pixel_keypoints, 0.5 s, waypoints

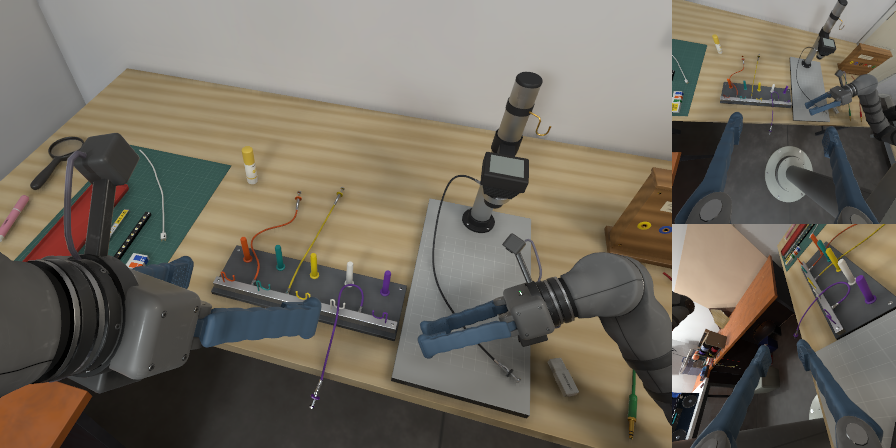R 142 168 675, -90 35 27, 24 -13 96, 42. L -87 64 411, 37 7 93, 90 23 -37, 124. Camera 746, 1 -66 -75

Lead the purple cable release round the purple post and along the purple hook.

R578683556504688621521693580 L302624500473641500343572500
